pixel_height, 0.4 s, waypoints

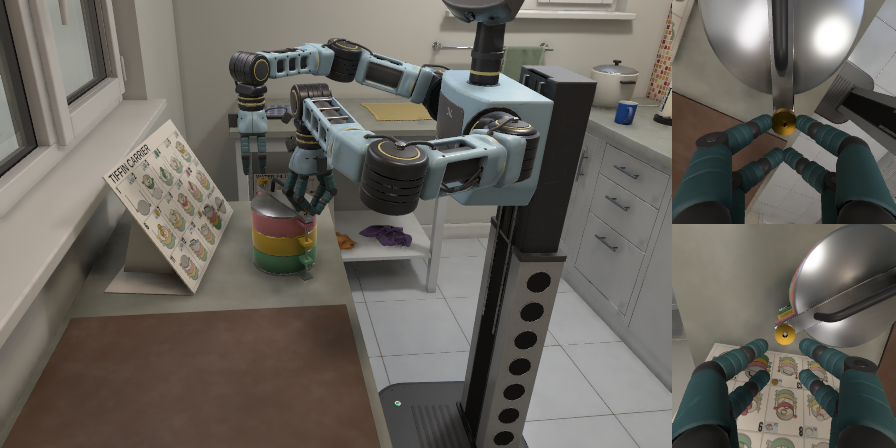R -181 425 1175, 0 100 0, 15 0 -99, 29, tips 19 -23 131, 19 23 131, -19 24 132, -19 -23 131. L -41 454 1005, 0 100 0, 83 0 55, 19, tips 19 18 131, 19 -18 131, -19 -7 127, -19 6 127. Base. Camera 636, 1 44 90, 100 -2 0

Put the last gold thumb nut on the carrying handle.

R254173188500500500498t500500500i500500500m500498500r500501500 L310207180500499500484t500495498i498510496m500502498r500497498 B500500501
